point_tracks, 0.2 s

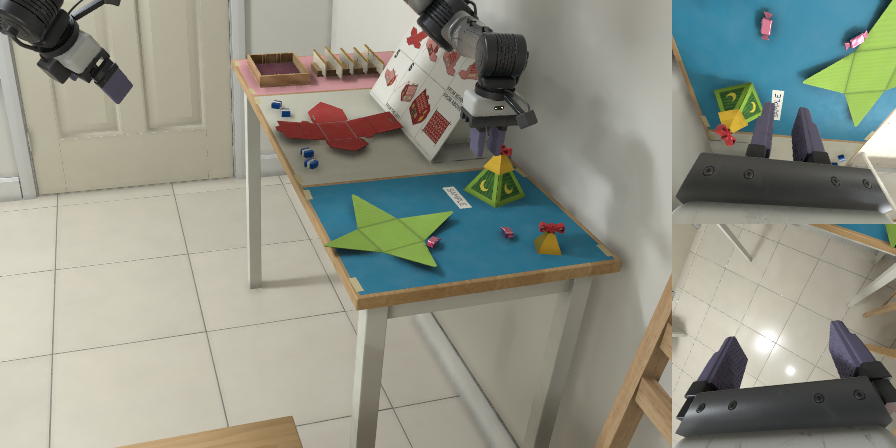R -370 -226 1184, 28 40 87, 79 42 -44, 94. L 274 -142 1397, -5 86 51, -97 8 -22, 23. Camera 739, 4 -86 -51
0: (50.2, 29.5, 1.079)
1: (73.6, 65.1, 1.210)
2: (121.4, 90.0, 1.159)
10: (494.7, 83.1, 1.336)
11: (473.5, 146.1, 1.393)
12: (495.4, 144.8, 1.402)

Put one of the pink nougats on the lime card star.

0: (48.5, 30.0, 1.079)
1: (72.8, 65.0, 1.210)
2: (120.3, 90.0, 1.159)
10: (519.1, 90.2, 1.305)
11: (496.8, 154.5, 1.361)
12: (519.1, 153.1, 1.371)
